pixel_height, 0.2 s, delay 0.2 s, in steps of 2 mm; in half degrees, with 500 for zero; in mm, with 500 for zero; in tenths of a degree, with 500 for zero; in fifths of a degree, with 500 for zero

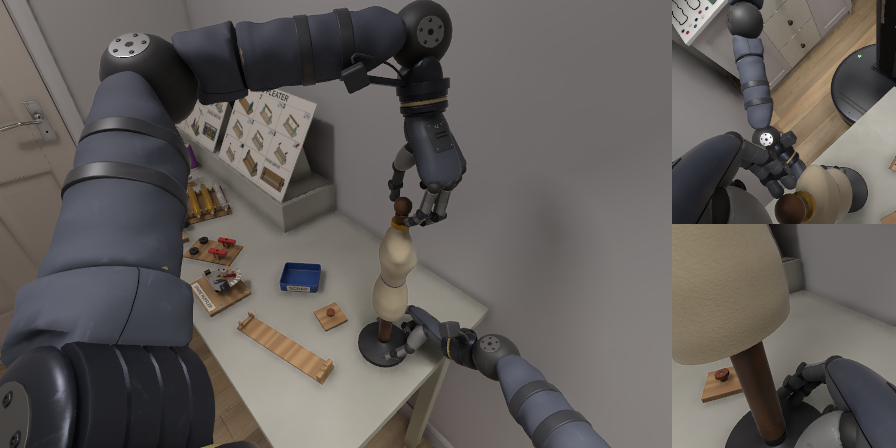R 109 614 418, -75 66 5, -2 -9 100, 66, tips 20 6 125, 24 87 125, 8 87 125, -10 41 64, -21 39 58. L 104 276 414, -19 94 29, -52 -35 78, 32, tips 15 -23 124, 23 -70 126, 7 -70 125, -10 -40 66, -21 -39 59. Base. Head 45 37. Camera 1438, 0 60 80, 100 0 0

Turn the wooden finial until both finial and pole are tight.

R386338409499500499498t496502500i500500500m498499500r500500499l501500499 L404204581500389499501t500500500i500500500m500500500r500500500l500500499
